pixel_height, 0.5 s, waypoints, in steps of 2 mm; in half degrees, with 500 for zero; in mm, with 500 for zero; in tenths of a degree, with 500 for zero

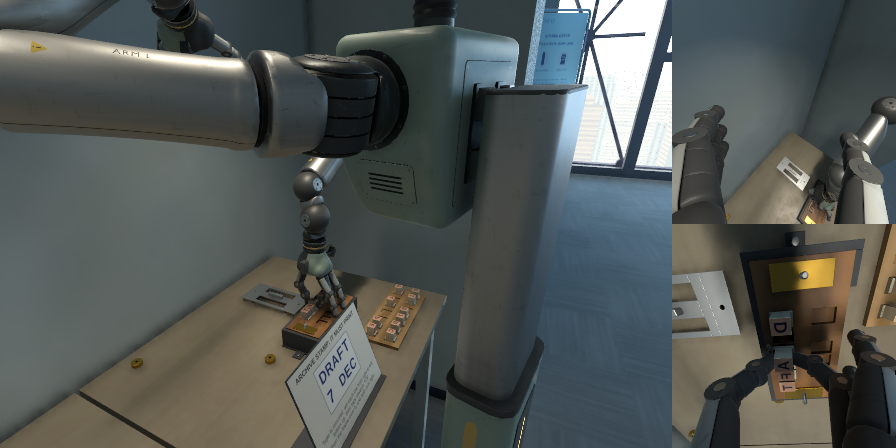R -75 560 853, -6 100 -7, 88 2 -47, 14, tips 0 -17 144, 23 78 145, 0 15 146, -23 78 145. L -272 -35 817, -14 43 89, 99 1 15, 126, tips 0 76 145, 23 -74 147, 0 -74 147, -23 -74 147. Base. Camera 1423, -1 37 93, 100 3 0

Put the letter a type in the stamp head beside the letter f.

R312297436500500500486t500510497i500500500m500486495r500500500 L199060729 B500500500
